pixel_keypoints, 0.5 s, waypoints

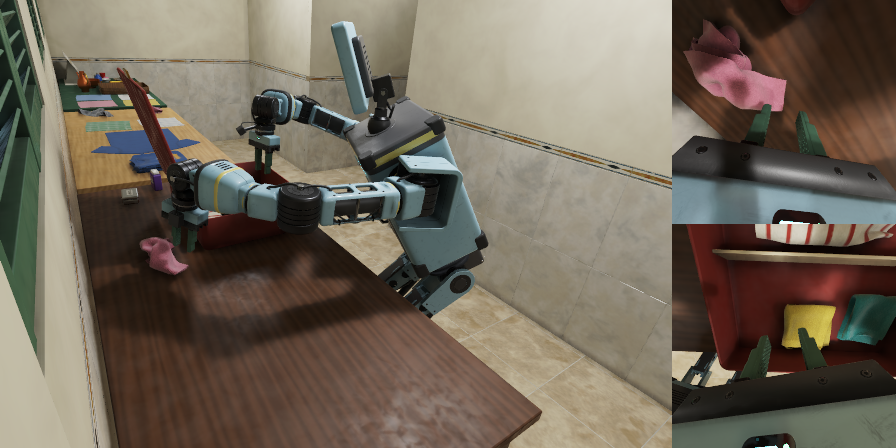R -254 -193 1375, -12 91 40, -74 -35 58, 40. L -414 54 1077, -22 85 48, 91 36 -20, 36. Base. Camera 654, 6 -89 -45

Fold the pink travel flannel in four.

R428364500432419500421412500 L338494534351552537333545535 B500500500
